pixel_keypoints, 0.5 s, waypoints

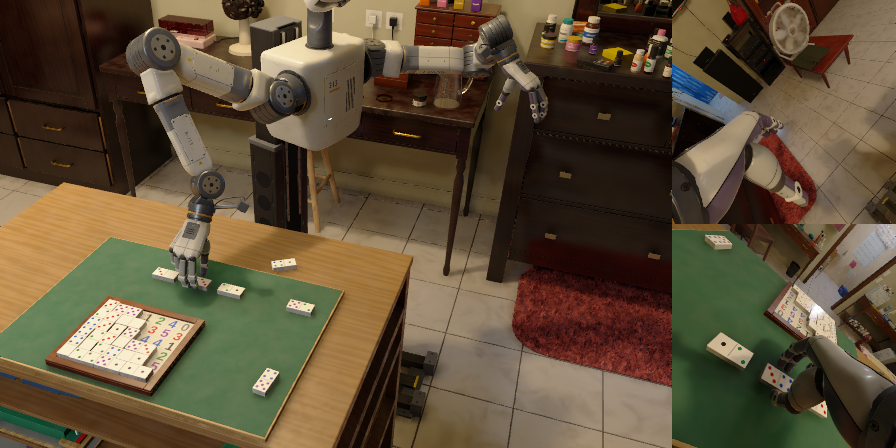R -330 127 1542, -3 85 52, -33 49 -81, 35, tips 15 22 125, 24 72 125, 7 71 126, -10 40 66, -22 40 60. L 495 -304 1761, -2 84 55, -80 -34 50, 96, tips 15 12 123, 21 -106 124, 4 -106 125, -13 -107 122, -28 -104 102. Base. Camera 1814, 2 -84 -55

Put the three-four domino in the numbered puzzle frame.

R357518502365576496359587508t500503499i500491500m500495499l500500500 L687269500 B500500500
